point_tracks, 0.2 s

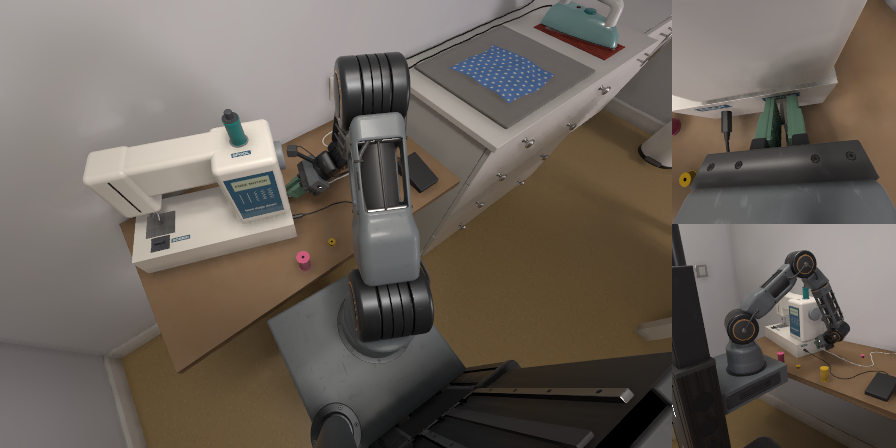R -124 -98 812, -78 48 40, -26 -83 49, 11. Base. Camera 705, 0 -51 -86
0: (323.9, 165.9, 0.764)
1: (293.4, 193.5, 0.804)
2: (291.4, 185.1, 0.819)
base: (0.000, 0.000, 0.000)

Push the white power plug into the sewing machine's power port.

0: (324.3, 166.2, 0.766)
1: (293.6, 195.3, 0.800)
2: (290.6, 183.0, 0.822)
base: (0.000, 0.000, 0.004)
